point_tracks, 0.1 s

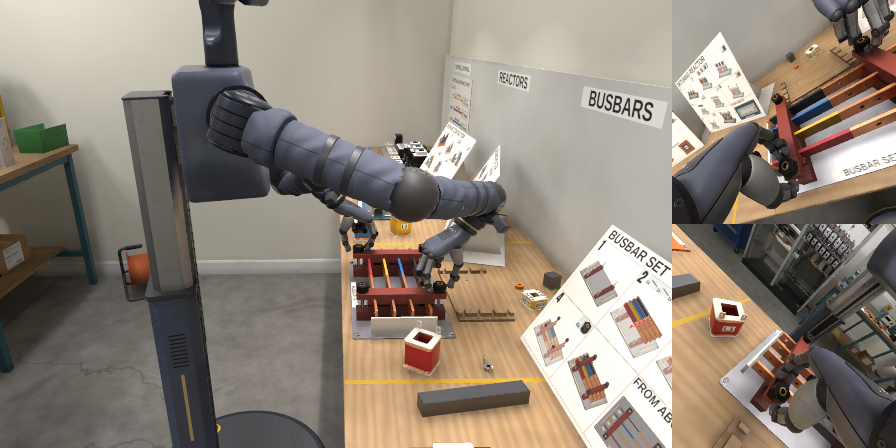R 236 137 1107, 1 93 36, -98 7 -17, 36, tips 15 21 124, 24 73 126, 6 73 125, -10 40 66, -21 39 59. L 59 60 1315, 1 93 35, -98 8 -17, 36, tips 15 -21 124, 23 -72 125, 6 -72 126, -10 -40 66, -21 -39 60. Base. Camera 1464, -1 -93 -36
0: (442.8, 234.2, 1.064)
1: (450.6, 282.0, 1.111)
2: (427.1, 284.2, 1.102)
3: (0.015, 0.021, 0.124)
4: (0.024, 0.073, 0.126)
5: (0.006, 0.073, 0.125)
6: (-0.010, 0.040, 0.066)
7: (-0.021, 0.039, 0.059)
10: (357.0, 203.0, 1.272)
11: (346.8, 246.1, 1.310)
12: (367.0, 244.4, 1.319)
13: (0.015, -0.021, 0.124)
14: (0.023, -0.072, 0.125)
15: (0.006, -0.072, 0.126)
16: (-0.010, -0.040, 0.066)
17: (-0.021, -0.039, 0.060)
base: (0.000, 0.000, 0.000)

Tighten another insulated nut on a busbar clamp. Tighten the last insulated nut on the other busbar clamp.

0: (442.1, 234.1, 1.065)
1: (449.3, 281.9, 1.112)
2: (428.1, 284.4, 1.102)
3: (0.015, 0.024, 0.125)
4: (0.024, 0.068, 0.126)
5: (0.006, 0.069, 0.125)
10: (357.0, 203.0, 1.272)
11: (347.7, 246.4, 1.309)
12: (366.1, 244.1, 1.321)
13: (0.015, -0.024, 0.124)
14: (0.023, -0.070, 0.125)
15: (0.007, -0.068, 0.125)
